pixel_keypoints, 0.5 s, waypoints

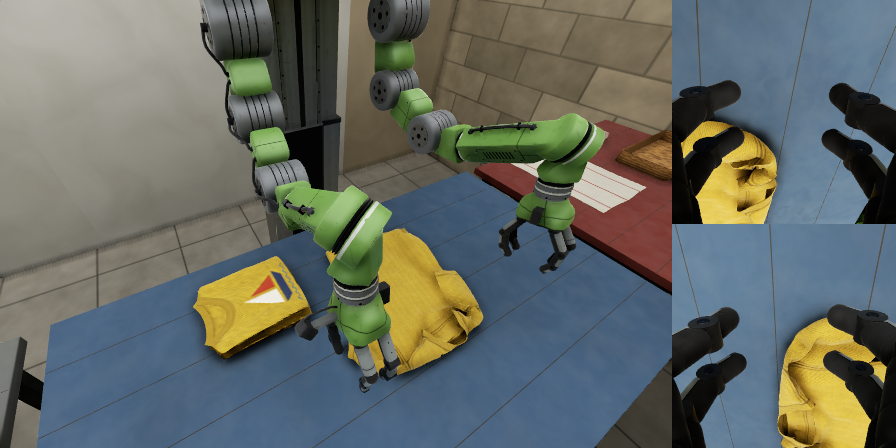R 39 216 484, 8 85 52, -50 -42 76, 58, tips 18 -37 146, 18 37 147, -18 37 147, -18 -37 147. L 424 68 660, 8 84 54, 62 38 -69, 58, tips 18 37 147, 18 -37 146, -18 -37 146, -18 37 146. Base. Camera 612, 2 -74 -67

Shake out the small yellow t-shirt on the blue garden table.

R532615527547717533520667521t500501500i500499499m500499500r500501499 L682480496686556517650540490t500496500i500504500m500504500r500496500
